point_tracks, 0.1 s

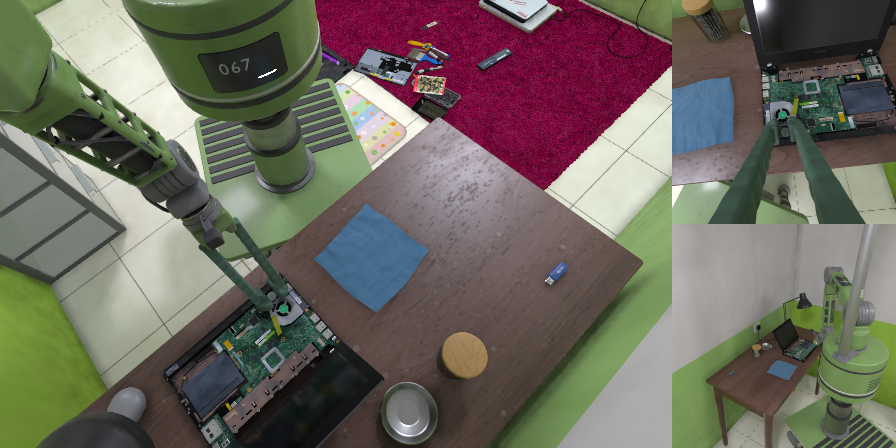R -134 141 800, 41 70 59, -73 63 -24, 16. Camera 803, -9 -44 -89
0: (236.2, 253.8, 0.730)
1: (276.0, 286.4, 0.805)
2: (262.3, 298.3, 0.796)

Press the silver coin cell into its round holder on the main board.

0: (237.1, 253.9, 0.731)
1: (276.7, 286.4, 0.806)
2: (263.2, 298.2, 0.797)
